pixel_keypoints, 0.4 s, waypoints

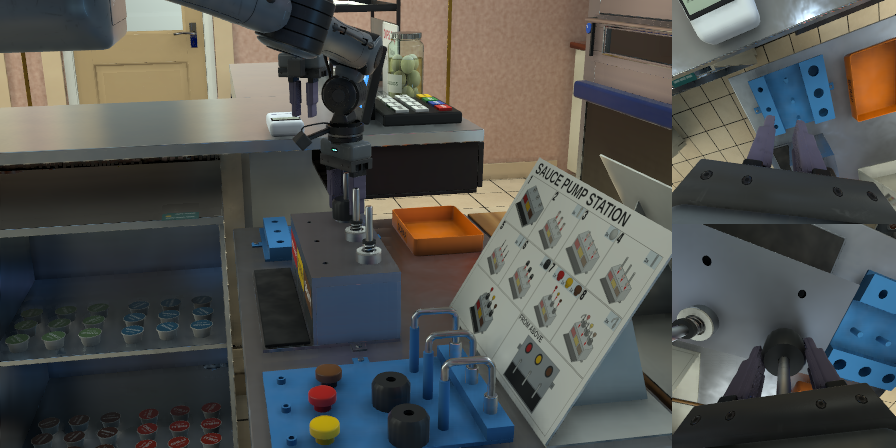R 20 -37 1471, 2 95 31, -60 -23 76, 51. L -68 -243 1688, 2 95 31, 93 10 -35, 26. Base. Camera 561, -2 -95 -31

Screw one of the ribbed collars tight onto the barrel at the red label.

R508375499518478492501461507 L466245500 B500500500
